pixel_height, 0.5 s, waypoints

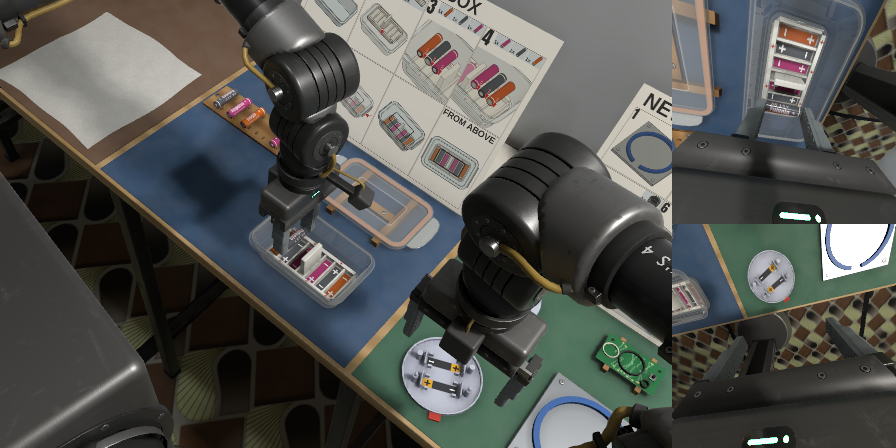R 187 644 299, 0 100 0, 77 0 -64, 110. L 7 771 543, -5 100 -5, -63 -6 -77, 49. Camera 825, 7 81 59, 100 -9 0

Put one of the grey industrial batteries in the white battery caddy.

R457357181 L294240032499500501490
